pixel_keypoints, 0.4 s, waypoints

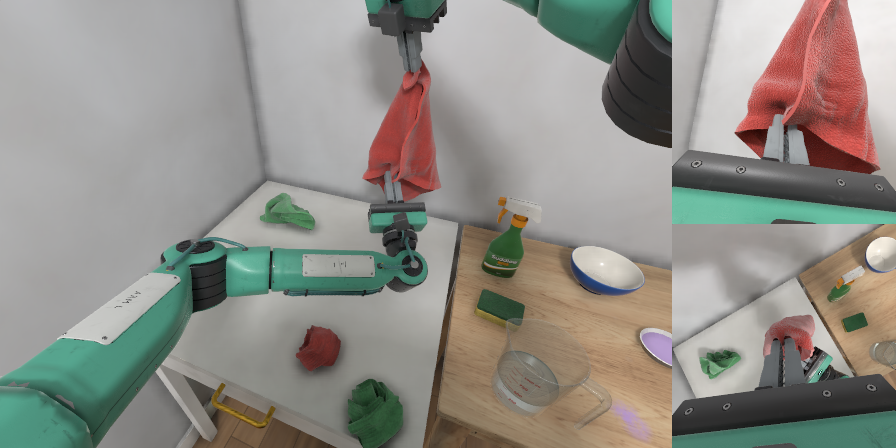R 133 -282 552, 32 47 82, 74 42 -53, 3. L 120 -101 687, -5 -92 39, 100 -4 5, 3. Base. Head 12 38. Camera 1393, 0 -78 -62

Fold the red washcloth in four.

R562149502566257504579259499 L560506501556429501548430501 B497481500
